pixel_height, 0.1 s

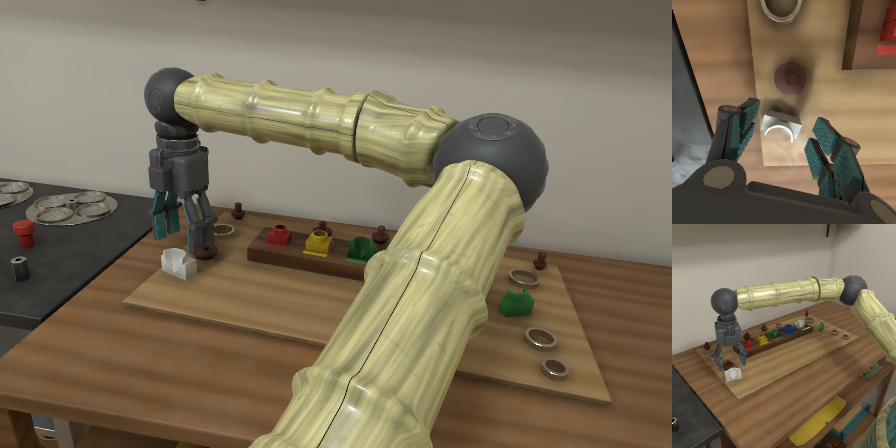R -233 383 741, 0 100 -1, 86 -1 -51, 70. Base. Camera 461, 3 42 91, 100 -7 0

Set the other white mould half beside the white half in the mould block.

R183235076500500500500 B500500500
